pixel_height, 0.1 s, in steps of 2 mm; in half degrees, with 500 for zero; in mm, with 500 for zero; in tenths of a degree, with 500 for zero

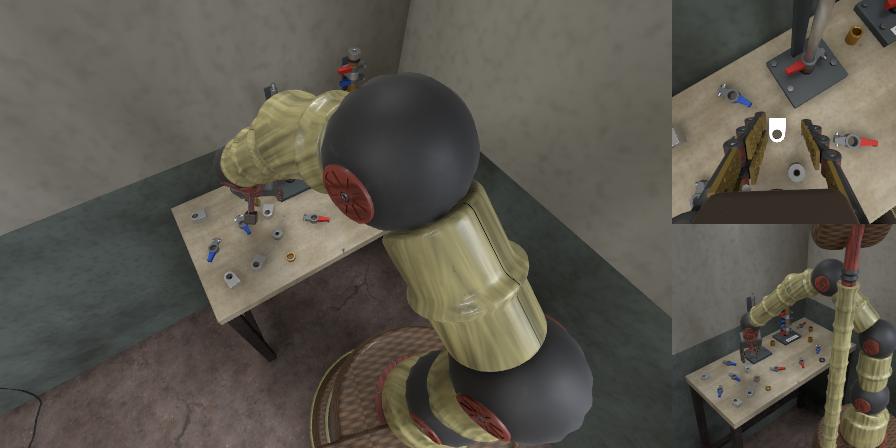R -178 692 511, -1 91 42, 100 0 3, 46. Base. Camera 1502, 0 85 52, 100 0 0

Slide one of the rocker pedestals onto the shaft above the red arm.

R263202398500508500500 B500500500
